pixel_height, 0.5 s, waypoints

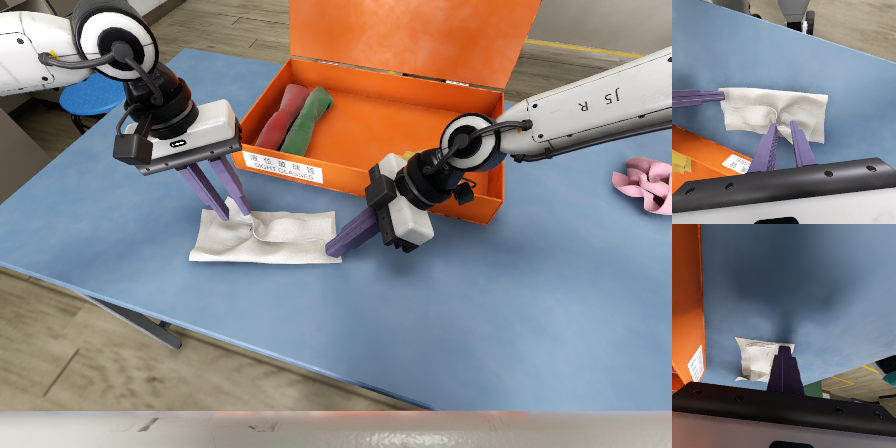R -1 442 261, -61 79 -6, 9 -1 -100, 0. L -164 396 309, 17 99 -1, -97 16 -19, 24. Base. Head 0 55. Camera 461, 0 82 57, 100 0 0

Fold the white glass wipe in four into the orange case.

R334248019500500500500 L236203064502537488506 B500500500
